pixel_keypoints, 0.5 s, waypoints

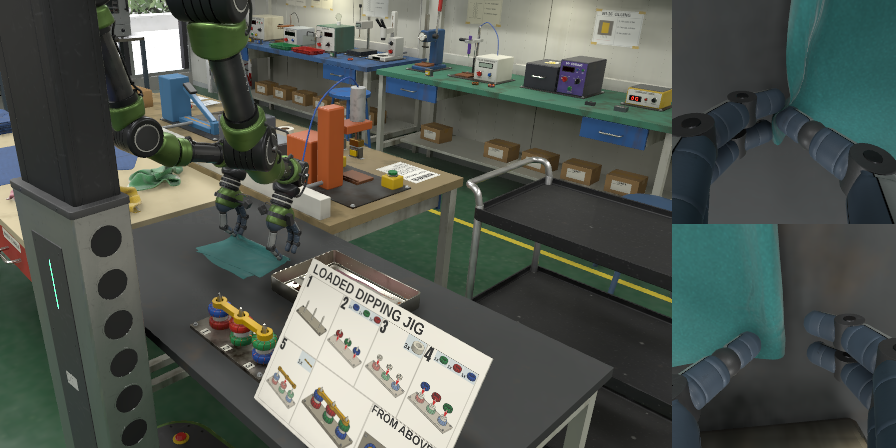R -145 78 1753, 8 85 51, 61 -45 65, 29, tips 0 -24 145, 12 22 147, -12 23 146. L -305 24 1868, 8 86 51, -61 45 -65, 0, tips 0 4 144, 12 -8 147, -12 -13 145. Base. Camera 814, 2 -91 -41

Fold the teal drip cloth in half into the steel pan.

R443480496442541496455527499t500499500i500501500m500501500 L392458500t500496498i500507497m500501499 B500500500
